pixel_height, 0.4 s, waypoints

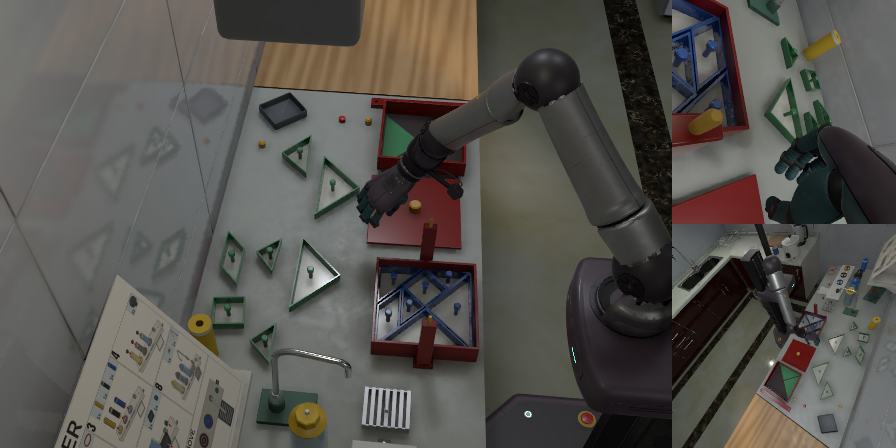R 96 1265 1093, -11 96 27, -81 7 -59, 26, tips 15 27 125, 21 67 126, 4 68 125, -12 68 122, -28 70 109. Base. Camera 1363, 0 76 65, 100 0 0

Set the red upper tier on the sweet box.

R381215097500500500501t500500500i500500500m500500500r500501500l500500500 B500394496
